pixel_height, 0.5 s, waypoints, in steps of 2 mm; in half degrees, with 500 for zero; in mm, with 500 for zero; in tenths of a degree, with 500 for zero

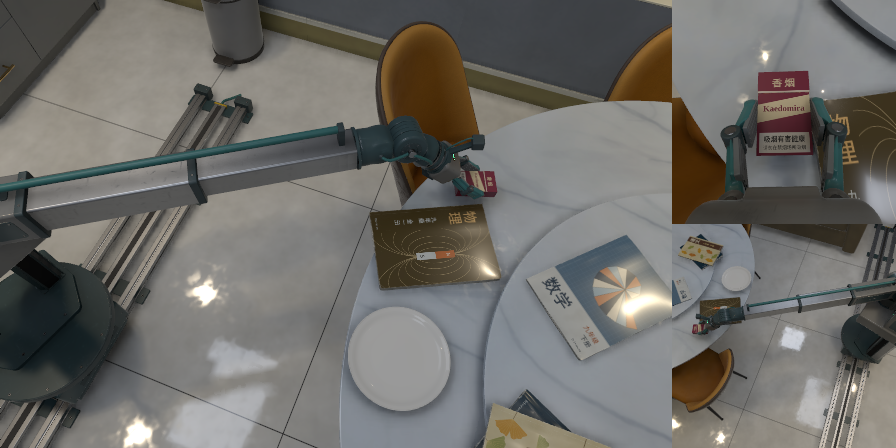R 321 932 600, 76 65 0, 0 0 -100, 53. Base. Camera 1748, 1 89 47, 100 -1 0

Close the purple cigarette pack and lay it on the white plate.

R443249424500520499495
